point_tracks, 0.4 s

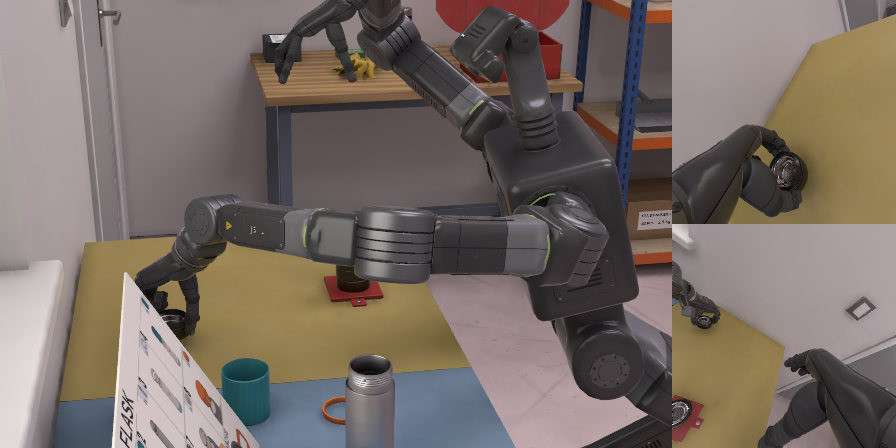R -32 -252 1795, 0 92 38, -100 1 0, 96, tips 15 -12 123, 21 106 124, 4 106 125, -13 107 122, -28 104 102. L -256 151 1628, 0 92 38, 90 17 -41, 51, tips 15 -13 125, 24 -78 125, 6 -79 125, -10 -40 61, -21 -39 55. Base. Camera 794, 0 -93 -38
0: (315.3, 4.3, 1.749)
1: (350.2, 74.7, 1.795)
2: (282.1, 75.2, 1.795)
3: (0.015, -0.012, 0.123)
4: (0.021, 0.106, 0.124)
5: (0.004, 0.106, 0.125)
6: (-0.013, 0.107, 0.122)
7: (-0.028, 0.104, 0.102)
10: (164.4, 249.7, 1.582)
11: (188.8, 325.4, 1.613)
12: (150.6, 316.0, 1.643)
13: (0.015, -0.013, 0.125)
14: (0.024, -0.078, 0.125)
15: (0.006, -0.079, 0.125)
16: (-0.010, -0.040, 0.061)
17: (-0.021, -0.039, 0.055)
base: (0.000, 0.000, 0.000)

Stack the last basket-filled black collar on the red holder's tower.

0: (315.6, 4.1, 1.749)
1: (350.5, 74.5, 1.795)
2: (282.5, 75.0, 1.795)
10: (193.1, 191.6, 1.578)
11: (213.1, 267.7, 1.612)
12: (181.8, 261.2, 1.635)
13: (0.016, -0.034, 0.121)
14: (0.023, -0.066, 0.123)
15: (0.006, -0.068, 0.122)
16: (-0.009, -0.041, 0.058)
17: (-0.021, -0.040, 0.053)
